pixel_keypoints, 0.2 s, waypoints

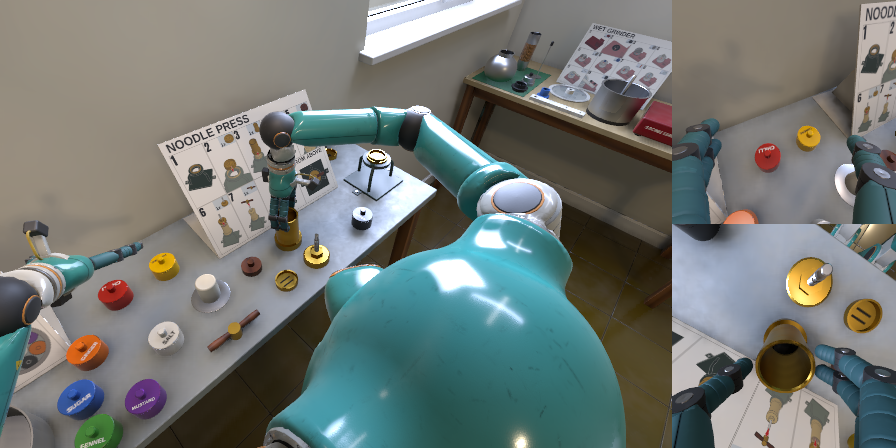R -122 -24 825, -4 68 74, -19 72 -67, 64, tips 0 -41 145, 12 40 146, -12 40 146. L -440 57 595, -26 -16 95, 96 -18 23, 126, tips 0 75 145, 12 -74 147, -12 -74 147. Base. Camera 691, 5 -68 -73

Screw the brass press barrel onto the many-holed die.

R446431506456468508445506502t500500500i500500500m500500500
